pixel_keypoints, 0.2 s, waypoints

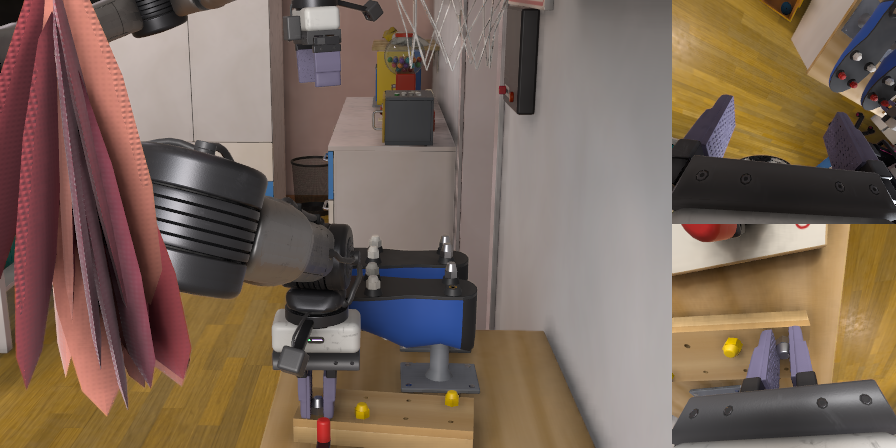R -21 201 981, 1 96 27, -100 0 4, 14. L -27 -228 1338, 6 97 24, 27 22 -94, 94. Camera 500, -1 -96 -27

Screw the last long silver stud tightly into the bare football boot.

R481614503491761503473760503 L477160500
